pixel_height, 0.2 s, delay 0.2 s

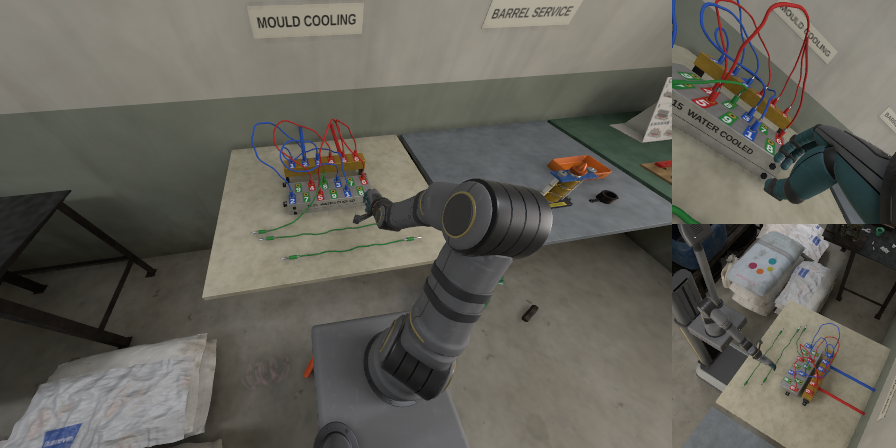R 109 575 543, -13 92 38, 5 -38 93, 21, tips 13 23 105, 20 56 106, 6 57 105. Base. Head -9 52. Camera 677, 0 78 62, 100 0 0

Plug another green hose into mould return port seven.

R375211075482478473499t500500500i500500500m500501500 B500500500
